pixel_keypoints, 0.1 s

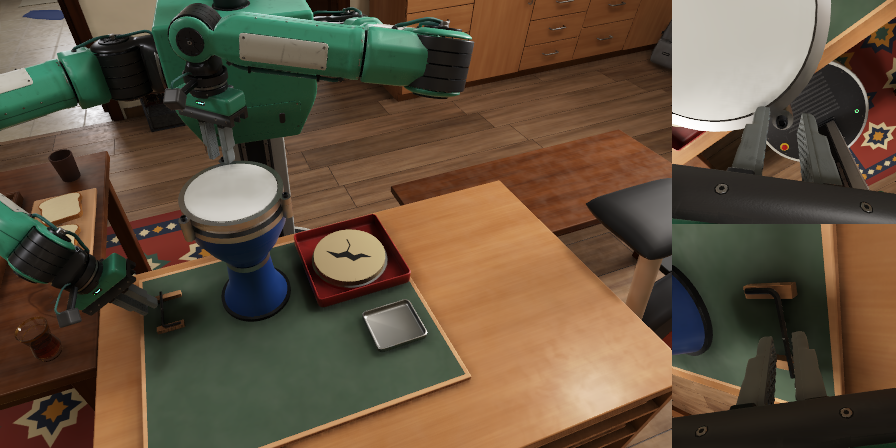R -364 155 880, 51 51 69, -79 59 16, 14. L -206 -127 823, 1 77 64, -89 -29 36, 24. Base. Camera 753, -4 -74 -68

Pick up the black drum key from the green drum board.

R265585515323618514312630513 L373294506372389497397396500 B500500500
